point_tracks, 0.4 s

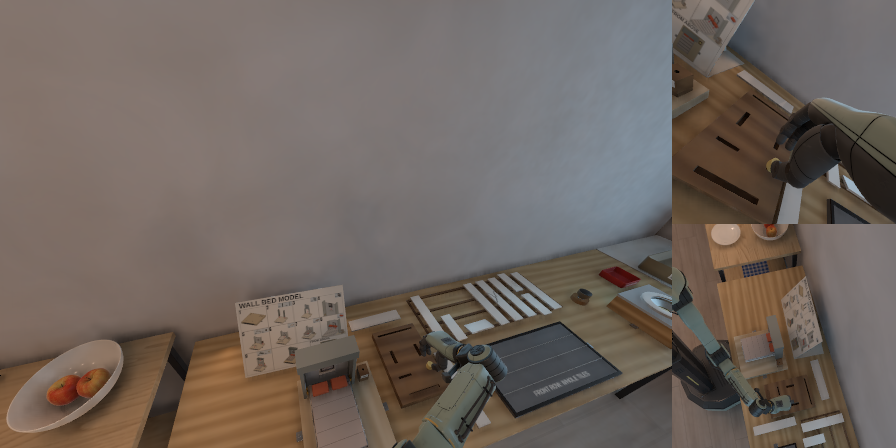R 348 496 823, -2 82 57, -26 -55 79, 30, tips 20 33 148, 30 81 149, 8 82 149, -14 48 79. Base. Head -30 33. Camera 980, 0 -84 -55
0: (439.0, 340.8, 0.755)
1: (433.8, 365.1, 0.803)
2: (425.8, 351.2, 0.842)
3: (0.020, 0.033, 0.148)
4: (0.030, 0.081, 0.149)
5: (0.008, 0.082, 0.149)
6: (-0.014, 0.048, 0.079)
base: (0.000, 0.000, 0.000)
head: (-0.518, 0.578)

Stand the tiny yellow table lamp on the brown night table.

0: (441.2, 341.7, 0.764)
1: (436.7, 366.5, 0.811)
2: (427.7, 350.7, 0.855)
3: (0.020, 0.028, 0.149)
4: (0.031, 0.084, 0.150)
5: (0.008, 0.085, 0.150)
6: (-0.014, 0.049, 0.080)
